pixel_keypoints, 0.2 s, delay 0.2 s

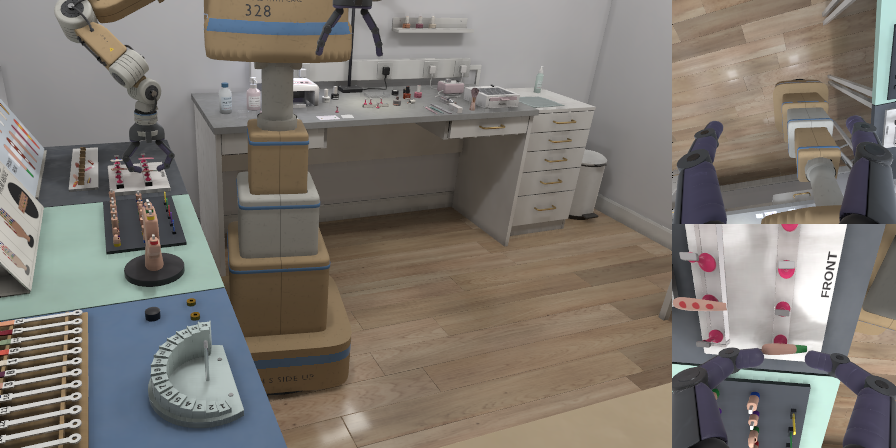R -525 -145 1638, -9 88 47, 92 -11 39, 38, tips 0 -27 130, 0 28 130. L 33 -420 1405, -5 90 43, -98 4 -18, 126, tips 0 75 146, 0 -74 147. Base. Camera 1412, 5 -90 -43

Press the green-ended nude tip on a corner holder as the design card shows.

R311361500301423499327420501t500495500i500504500 L516161500
